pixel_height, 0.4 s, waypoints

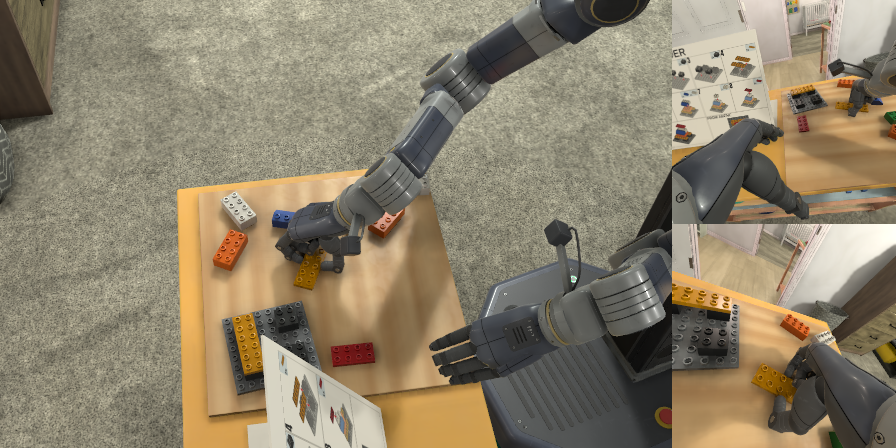R -46 1100 712, -4 99 -14, -95 0 31, 18, tips 17 22 106, 17 66 108, 6 43 74, -10 40 66, -21 39 60. L 189 984 523, -16 91 39, 92 0 38, 96, tips 15 12 123, 21 -106 124, 4 -106 125, -13 -107 122, -28 -104 102. Base. Camera 1103, 0 81 59, 100 0 0

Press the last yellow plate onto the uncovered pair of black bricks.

R310265003500499501483t501509498i501494497m500500497r500501498l501500498 L476335120 B500500500
